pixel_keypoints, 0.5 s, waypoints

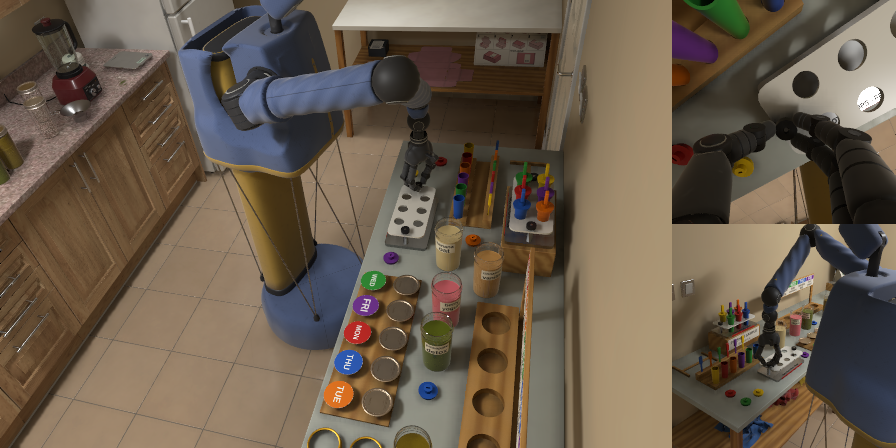R 300 -151 2048, 10 73 68, -79 47 -39, 19, tips 0 -21 176, 15 20 178, -15 20 178. Base. Camera 1397, -11 -73 -68

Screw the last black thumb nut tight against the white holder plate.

R581397499585438494578436505t500510496i500493498m500494498 B500500500
